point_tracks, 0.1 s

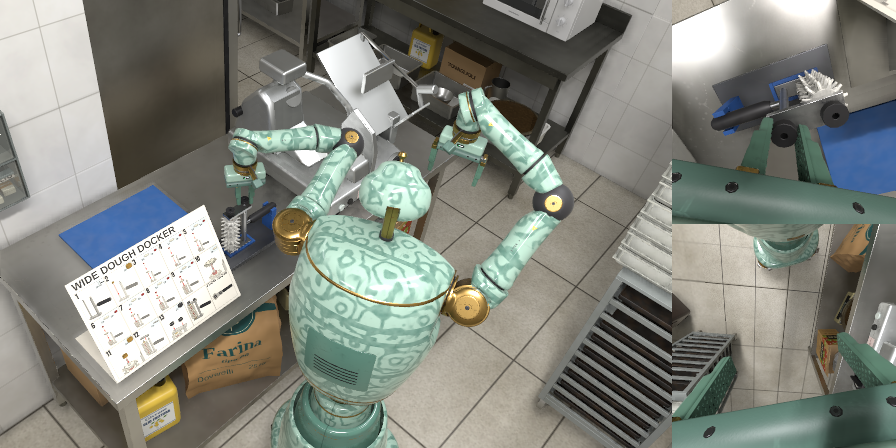R 304 -133 1650, -11 70 71, -91 -36 21, 110. L -270 -72 1870, -11 70 71, -96 12 -27, 25. Base. Camera 1498, 11 -70 -71
0: (463.6, 135.3, 1.565)
1: (475.8, 180.6, 1.636)
2: (428.5, 163.5, 1.664)
10: (244.0, 167.5, 1.785)
11: (235.9, 199.3, 1.864)
12: (251.2, 197.7, 1.876)
base: (0.000, 0.000, 0.000)

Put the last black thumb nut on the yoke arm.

10: (244.0, 168.3, 1.786)
11: (236.8, 199.9, 1.866)
12: (250.3, 198.5, 1.876)
